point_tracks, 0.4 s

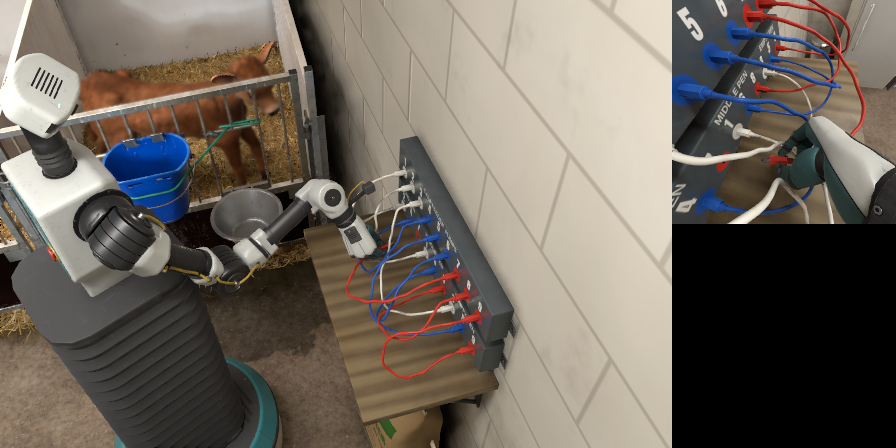R 121 60 1628, 55 21 81, 22 90 -39, 2, tips 12 36 124, 16 60 126, 7 45 63, -10 43 56, -22 42 51. Base. Camera 1350, -5 -67 -74
0: (357.5, 236.9, 1.531)
1: (380.4, 241.9, 1.632)
2: (382.5, 249.6, 1.624)
3: (0.012, 0.036, 0.124)
4: (0.016, 0.060, 0.126)
5: (0.007, 0.045, 0.063)
6: (-0.010, 0.043, 0.056)
7: (-0.022, 0.042, 0.051)
base: (0.000, 0.000, 0.000)

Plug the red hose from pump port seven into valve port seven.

0: (366.7, 227.6, 1.569)
1: (391.7, 235.5, 1.663)
2: (392.6, 242.4, 1.656)
3: (0.016, 0.045, 0.122)
4: (0.017, 0.050, 0.123)
5: (0.007, 0.044, 0.064)
7: (-0.021, 0.041, 0.051)
